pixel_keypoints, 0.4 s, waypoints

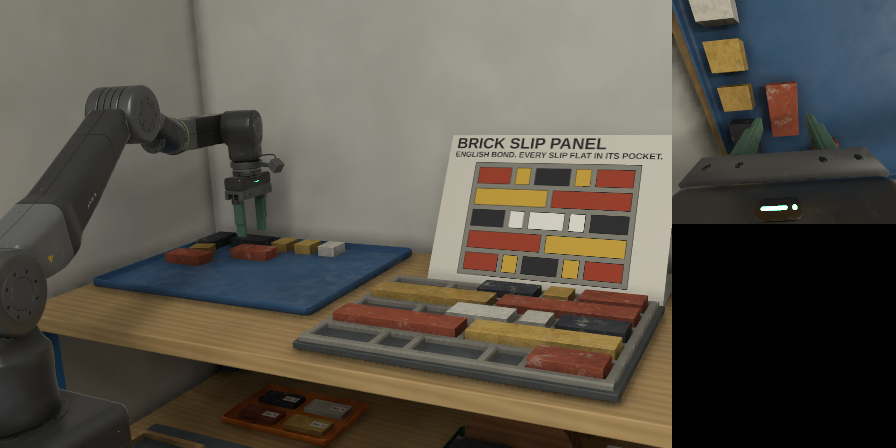R -187 9 1719, 6 97 22, -51 22 -83, 62. Base. Camera 440, -6 -97 -22

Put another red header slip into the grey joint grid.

R413454506 B500500500
